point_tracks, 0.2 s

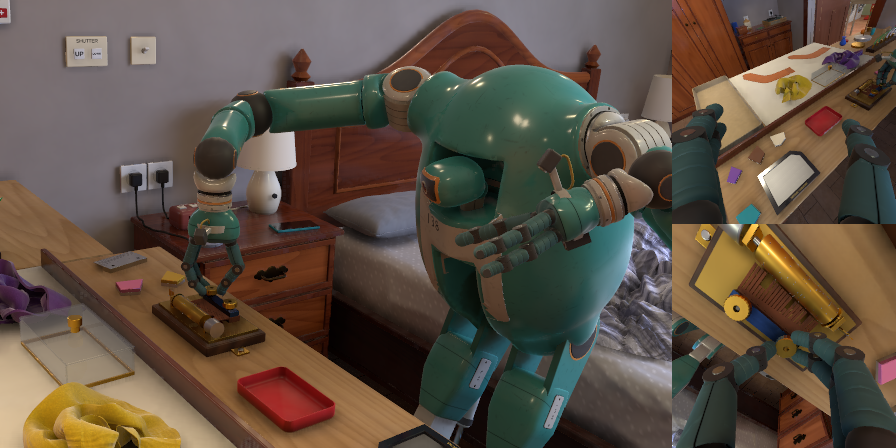R -220 111 1448, -6 95 30, -99 -10 10, 14, tips 0 -16 145, 12 16 146, -12 15 146. L 173 30 990, -93 36 3, -2 -14 99, 126, tips 0 75 145, 12 -74 147, -12 -74 147. Base. Camera 630, 7 -95 -31
0: (213.1, 221.2, 1.412)
1: (221.2, 286.1, 1.446)
2: (202.5, 284.1, 1.450)
3: (0.000, -0.016, 0.145)
4: (0.012, 0.016, 0.146)
5: (-0.012, 0.015, 0.146)
10: (569.1, 212.3, 0.986)
11: (465.7, 237.5, 1.062)
12: (488.8, 258.5, 0.918)
13: (0.000, 0.075, 0.145)
14: (0.012, -0.074, 0.147)
15: (-0.012, -0.074, 0.147)
base: (0.000, 0.000, 0.000)

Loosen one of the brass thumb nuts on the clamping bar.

0: (212.7, 220.5, 1.412)
1: (216.8, 284.0, 1.452)
2: (205.8, 284.9, 1.444)
3: (0.000, 0.006, 0.135)
4: (0.012, 0.001, 0.141)
5: (-0.012, 0.001, 0.141)
10: (569.2, 212.7, 0.986)
11: (465.8, 238.0, 1.062)
12: (488.9, 259.0, 0.918)
